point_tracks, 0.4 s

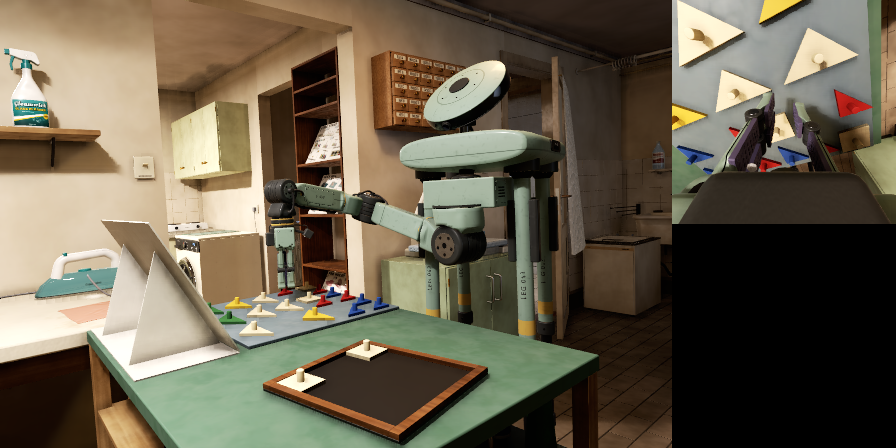R -140 156 1243, 5 100 5, -26 -3 97, 24. Base. Camera 294, -5 -100 -6
0: (282.1, 236.3, 1.238)
1: (285.6, 280.7, 1.222)
2: (283.2, 278.3, 1.264)
base: (0.000, 0.000, 0.000)

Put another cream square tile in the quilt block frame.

0: (281.7, 236.0, 1.278)
1: (285.3, 279.1, 1.264)
2: (282.9, 276.6, 1.306)
